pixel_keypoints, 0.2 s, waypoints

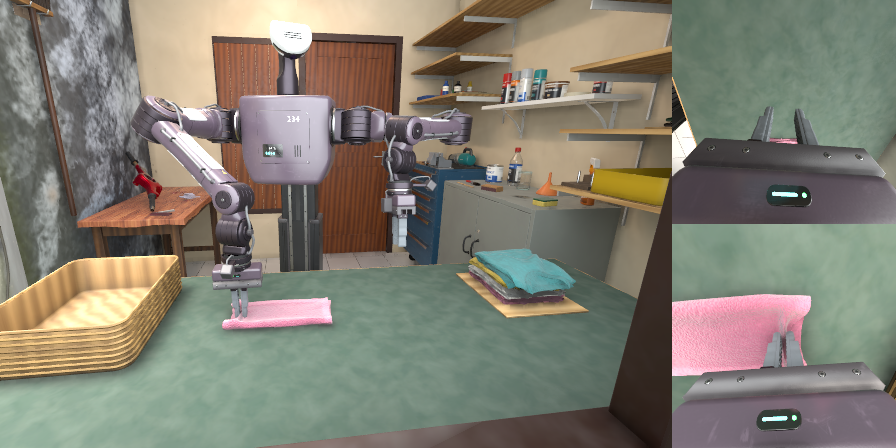R -234 216 845, 0 96 27, -99 4 -13, 6. L 166 44 898, 2 99 10, 14 10 -99, 30. Base. Camera 453, 0 -96 -27

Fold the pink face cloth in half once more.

R404563503414628503401631502 L562455499565526501559522501 B500500500
